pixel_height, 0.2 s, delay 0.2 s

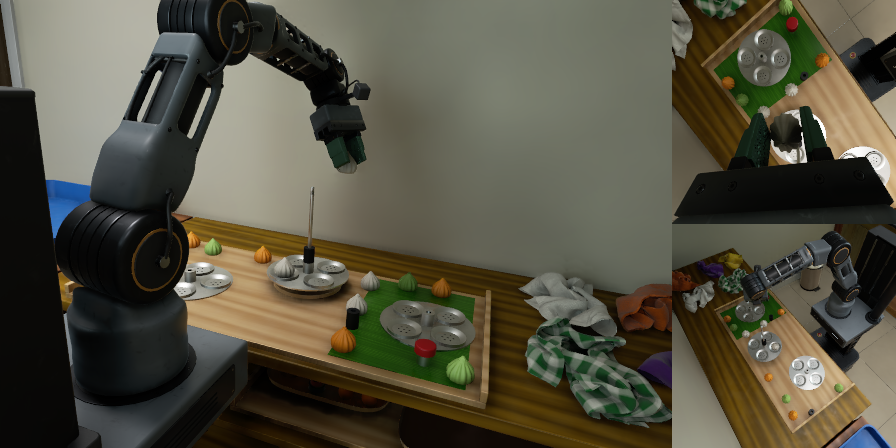R 36 143 886, 35 86 -37, -73 0 -69, 36. Base. Camera 466, 2 30 95, 100 -7 0

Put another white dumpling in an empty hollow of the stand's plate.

R329164293501513500499 B500500500
